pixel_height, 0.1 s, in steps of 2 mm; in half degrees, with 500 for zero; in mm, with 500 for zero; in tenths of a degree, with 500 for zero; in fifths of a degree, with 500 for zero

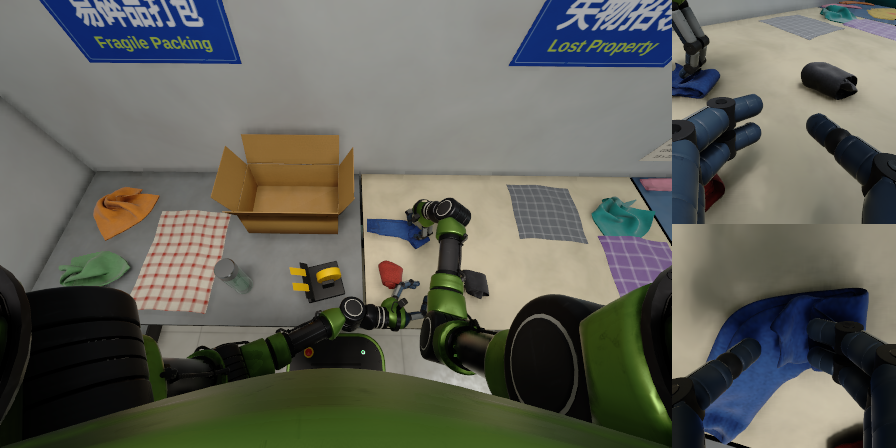R 288 876 444, -2 100 3, 51 3 -86, 33, tips 0 -26 145, 12 25 146, -12 24 147. L 256 822 196, 78 24 58, 59 0 -80, 32, tips 0 25 146, 12 -24 147, -12 -24 147. Base. Head 0 62. Camera 1712, 0 88 47, 100 0 0

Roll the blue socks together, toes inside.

R414227421514500508501i500501500m500501500 L418292445500500500501t500501500i500500500m500500500 B500500500 E501500
